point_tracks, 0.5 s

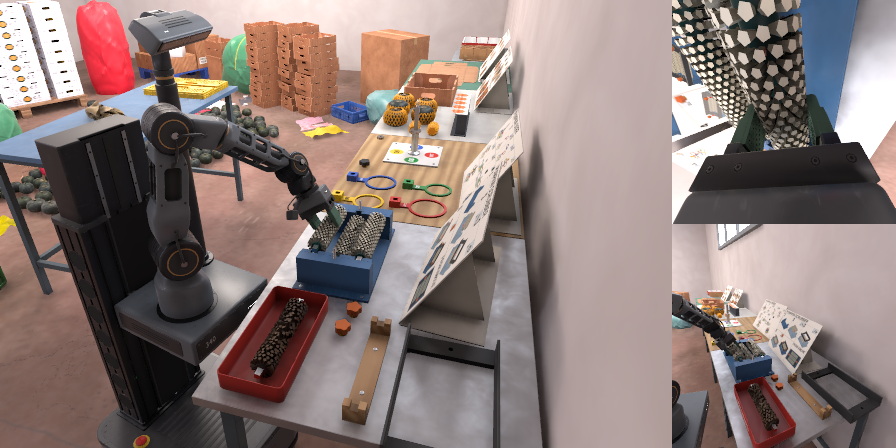R -21 2 1315, 52 81 26, -80 37 47, 50. Base. Camera 757, -1 -86 -51
0: (304.1, 187.7, 1.284)
1: (337.8, 218.9, 1.299)
2: (317.6, 228.2, 1.332)
base: (0.000, 0.000, 0.000)

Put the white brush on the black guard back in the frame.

0: (304.0, 191.5, 1.286)
1: (336.3, 222.9, 1.306)
2: (319.1, 230.5, 1.335)
